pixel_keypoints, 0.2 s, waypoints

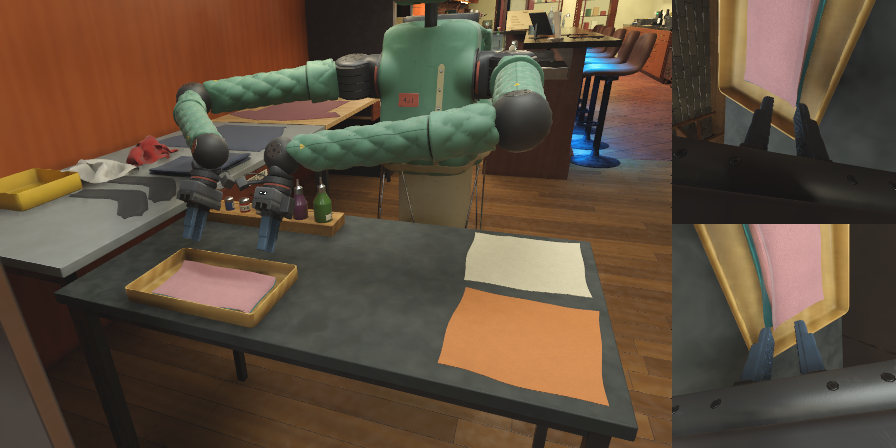R -341 26 1062, -17 98 -14, -33 -19 -93, 24. L -155 49 992, -17 98 -14, 32 19 93, 24. Base. Camera 525, -5 -91 -41

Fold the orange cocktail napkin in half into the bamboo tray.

R363429483362505497349502490 L437439482434520497423518490 B500500500
